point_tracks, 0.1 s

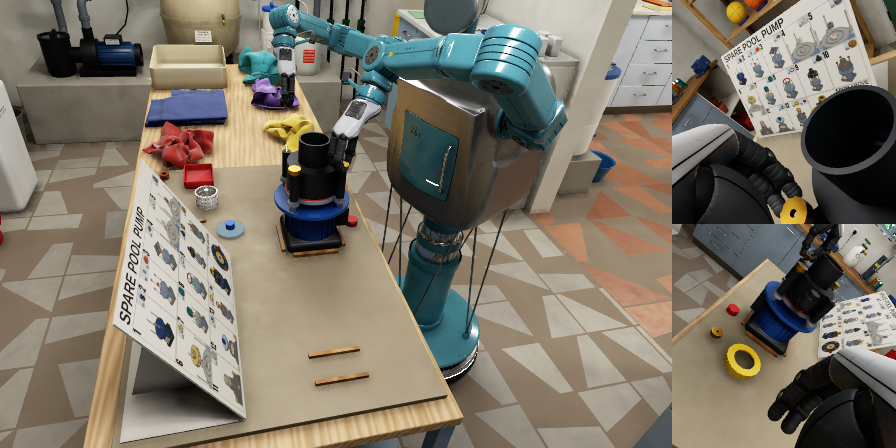R -141 -370 1366, -8 80 59, 6 59 -80, 31, tips 15 23 125, 24 70 126, 6 70 125. L 17 -131 1008, -7 81 59, 51 -48 72, 19, tips 17 -29 124, 24 -64 125, 6 -62 125. Base. Camera 735, 7 -80 -59
0: (287.6, 55.4, 1.295)
1: (287.2, 93.7, 1.386)
2: (286.8, 100.3, 1.345)
3: (0.015, 0.023, 0.125)
4: (0.024, 0.070, 0.126)
5: (0.006, 0.070, 0.125)
10: (348.1, 109.7, 0.938)
11: (347.5, 159.0, 1.022)
12: (338.5, 165.8, 0.994)
13: (0.017, -0.029, 0.124)
14: (0.024, -0.064, 0.125)
15: (0.006, -0.062, 0.125)
base: (0.000, 0.000, 0.000)

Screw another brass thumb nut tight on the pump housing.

0: (287.5, 55.4, 1.295)
1: (287.1, 93.7, 1.387)
2: (286.7, 100.4, 1.346)
3: (0.015, 0.024, 0.125)
4: (0.023, 0.069, 0.125)
10: (347.9, 109.7, 0.938)
11: (347.5, 158.7, 1.023)
12: (338.1, 165.9, 0.994)
13: (0.016, -0.028, 0.124)
14: (0.024, -0.065, 0.125)
15: (0.007, -0.064, 0.125)
